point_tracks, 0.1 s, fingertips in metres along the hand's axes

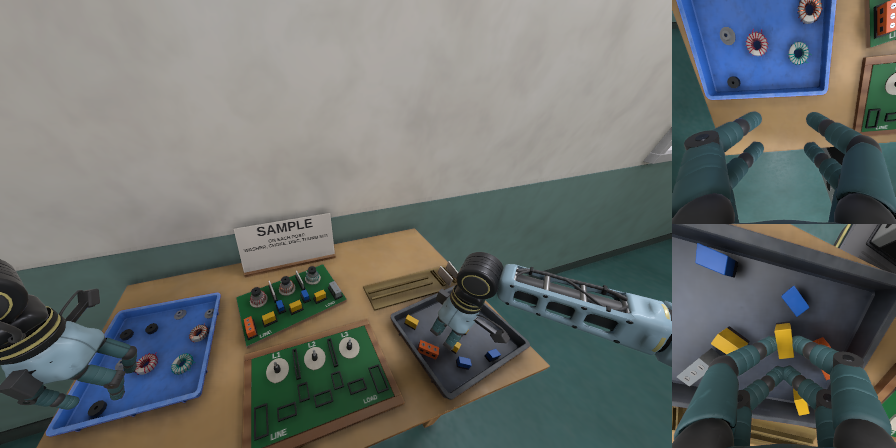R 273 276 554, 0 81 58, -78 36 -50, 9, tips 19 -12 130, 19 14 130, -19 4 131, -19 -5 130. L -373 252 355, 0 81 58, 98 -11 15, 44, tips 19 30 131, 19 -30 131, -19 -30 131, -19 31 131. Base. Camera 587, 0 -81 -58
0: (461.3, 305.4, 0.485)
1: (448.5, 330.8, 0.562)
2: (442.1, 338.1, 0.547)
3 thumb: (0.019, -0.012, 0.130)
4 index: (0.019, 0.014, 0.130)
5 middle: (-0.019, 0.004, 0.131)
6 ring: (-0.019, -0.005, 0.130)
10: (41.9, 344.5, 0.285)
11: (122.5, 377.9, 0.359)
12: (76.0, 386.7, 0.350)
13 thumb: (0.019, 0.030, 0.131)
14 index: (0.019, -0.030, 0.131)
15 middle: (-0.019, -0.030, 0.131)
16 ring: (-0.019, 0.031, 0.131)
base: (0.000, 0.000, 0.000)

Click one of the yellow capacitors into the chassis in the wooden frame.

0: (457.3, 301.2, 0.464)
1: (443.3, 329.3, 0.539)
2: (439.2, 334.7, 0.529)
3 thumb: (0.019, 0.008, 0.120)
4 index: (0.019, -0.016, 0.114)
5 middle: (-0.019, -0.024, 0.111)
6 ring: (-0.019, 0.022, 0.111)
10: (41.5, 344.8, 0.285)
11: (122.3, 378.0, 0.359)
12: (75.7, 386.9, 0.350)
16 ring: (-0.019, 0.030, 0.131)
